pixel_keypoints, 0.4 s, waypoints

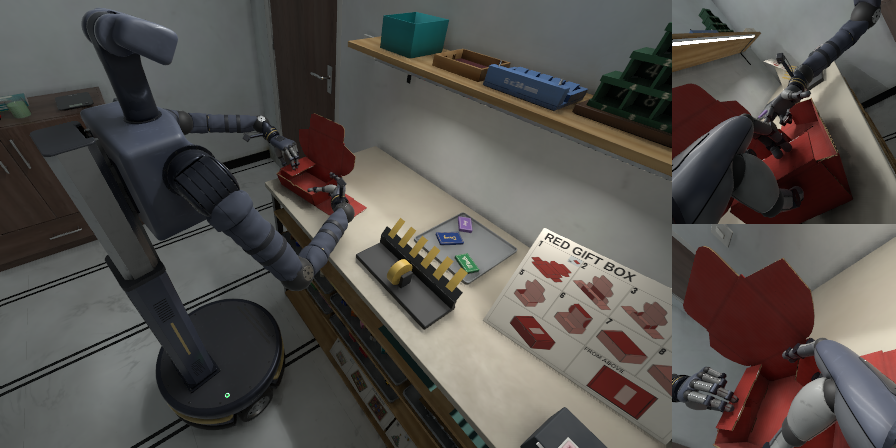R -53 -166 1266, -76 -36 54, 65 -44 62, 96, tips 13 -30 114, 24 105 124, 13 107 125, -10 41 66, -19 34 60. L -189 -240 1349, 34 87 37, -68 -5 73, 44, tips 15 -16 124, 24 -75 125, 7 -74 125, -10 -41 65, -22 -40 59. Base. Camera 807, 2 -74 -67

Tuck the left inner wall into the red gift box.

R507456504474449506492435501t500500500i499500499m494500501r500499500l500500500 L443372501451414497458412504t500498500i500501500m500501499l500500500 B500500500
